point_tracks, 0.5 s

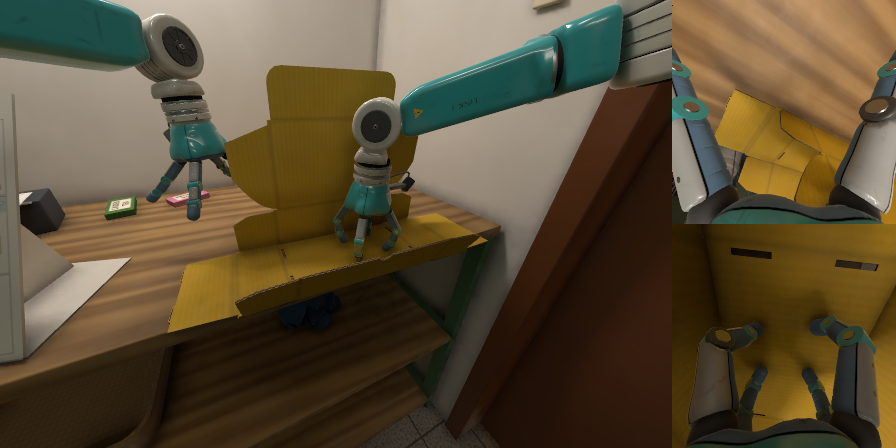R 54 34 442, -4 85 52, -29 49 -82, 65, tips 0 -39 124, 44 0 122, 0 40 122, -38 0 123. L -209 -43 402, 9 88 48, -17 -46 87, 126, tips 0 105 99, 104 0 100, 0 -102 102, -105 0 99. Base. Head -16 28. Camera 1102, 0 -89 -47
0: (369.5, 182.5, 0.379)
1: (366.1, 229.0, 0.477)
2: (357.8, 253.1, 0.407)
3: (0.000, -0.039, 0.124)
4: (0.044, 0.000, 0.122)
5: (0.000, 0.040, 0.122)
6: (-0.038, 0.000, 0.123)
10: (192.2, 126.6, 0.345)
11: (228.7, 186.1, 0.465)
12: (204.5, 216.5, 0.338)
13: (0.000, 0.105, 0.099)
14: (0.104, 0.000, 0.100)
15: (0.000, -0.102, 0.102)
16: (-0.105, 0.000, 0.099)
base: (0.000, 0.000, 0.000)
head: (-0.276, 0.485)

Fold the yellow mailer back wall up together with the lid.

0: (392.7, 204.1, 0.343)
1: (369.9, 228.9, 0.462)
2: (361.3, 262.4, 0.409)
3: (0.000, -0.040, 0.124)
4: (0.028, 0.000, 0.122)
5: (0.000, 0.037, 0.123)
6: (-0.040, 0.000, 0.123)
10: (186.4, 133.4, 0.293)
11: (224.5, 199.4, 0.412)
12: (197.6, 240.1, 0.284)
13: (0.000, 0.106, 0.098)
14: (0.105, 0.000, 0.098)
15: (0.000, -0.105, 0.098)
16: (-0.114, 0.000, 0.082)
